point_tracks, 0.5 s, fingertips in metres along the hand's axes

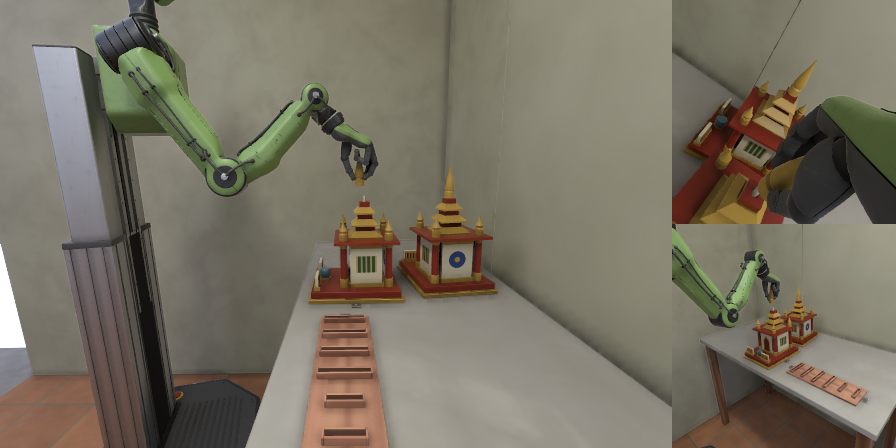R 62 -131 820, 7 97 24, 100 -8 2, 16, tips 14 31 123, 23 63 125, 6 62 125, -10 43 56. Base. Camera 354, -3 -98 -19
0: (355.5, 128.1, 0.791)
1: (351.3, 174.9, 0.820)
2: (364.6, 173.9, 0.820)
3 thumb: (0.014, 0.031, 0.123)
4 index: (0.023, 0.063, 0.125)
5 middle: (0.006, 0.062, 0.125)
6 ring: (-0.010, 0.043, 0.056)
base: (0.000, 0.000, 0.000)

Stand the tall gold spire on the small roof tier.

0: (356.4, 128.8, 0.794)
1: (354.7, 175.2, 0.822)
2: (362.5, 174.7, 0.823)
3 thumb: (0.016, 0.042, 0.120)
4 index: (0.023, 0.057, 0.123)
5 middle: (0.006, 0.057, 0.123)
